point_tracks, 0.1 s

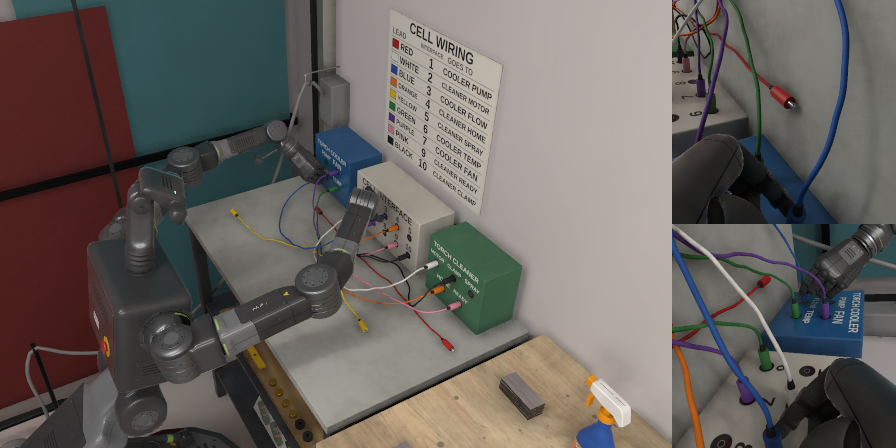R 118 -21 1898, 59 35 73, -55 -48 68, 2, tips 17 34 124, 16 58 126, 7 45 62, -10 43 56, -22 42 51. L -55 -148 2178, 55 28 79, -42 -72 55, 2, tips 17 -33 124, 16 -56 126, 7 -45 63, -10 -43 56, -22 -42 51. Base. Camera 1215, 0 -81 -59
0: (352.2, 199.5, 1.811)
1: (378.6, 217.4, 1.890)
2: (374.0, 213.6, 1.906)
3: (0.017, 0.034, 0.124)
4: (0.016, 0.058, 0.126)
5: (0.007, 0.045, 0.062)
6: (-0.010, 0.043, 0.056)
7: (-0.022, 0.042, 0.051)
10: (296.6, 165.0, 2.083)
11: (317.0, 175.5, 2.184)
12: (319.7, 180.1, 2.172)
13: (0.017, -0.033, 0.124)
14: (0.016, -0.056, 0.126)
15: (0.007, -0.045, 0.063)
16: (-0.010, -0.043, 0.056)
17: (-0.022, -0.042, 0.051)
base: (0.000, 0.000, 0.000)

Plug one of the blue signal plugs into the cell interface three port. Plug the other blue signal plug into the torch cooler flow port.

0: (354.8, 199.5, 1.812)
1: (380.9, 217.1, 1.892)
2: (376.7, 213.8, 1.906)
3: (0.017, 0.055, 0.117)
4: (0.019, 0.037, 0.117)
5: (0.006, 0.045, 0.063)
10: (297.8, 164.4, 2.087)
11: (318.2, 175.0, 2.187)
12: (320.7, 179.2, 2.176)
13: (0.018, -0.063, 0.111)
14: (0.022, -0.026, 0.111)
16: (-0.010, -0.042, 0.056)
17: (-0.022, -0.042, 0.050)
